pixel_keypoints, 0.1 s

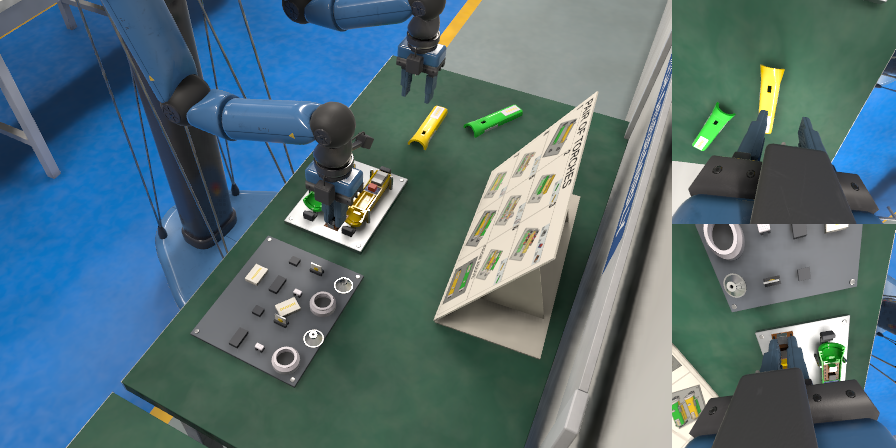R -1 -15 1153, 2 66 75, -87 -36 33, 13. L 186 -299 1367, 2 66 76, -88 -35 33, 46. Base. Camera 940, -2 -66 -75

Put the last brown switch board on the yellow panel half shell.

R513397524520469523508462521 L585234500567297500593309500 B500500500
